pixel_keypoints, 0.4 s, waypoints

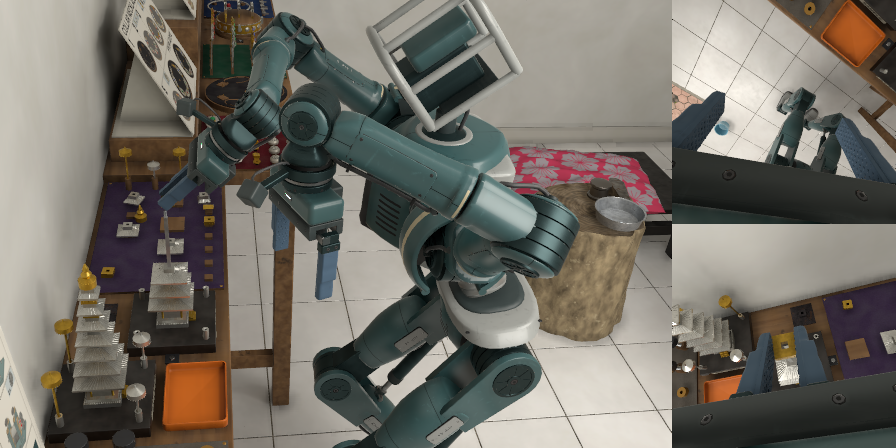R -274 -44 1239, -74 61 29, -13 -55 83, 21. L -45 52 986, -7 85 52, -50 -48 72, 110. Base. Camera 923, 6 -83 -55

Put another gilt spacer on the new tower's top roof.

R381394496329468502330459488 L470437500 B500500500
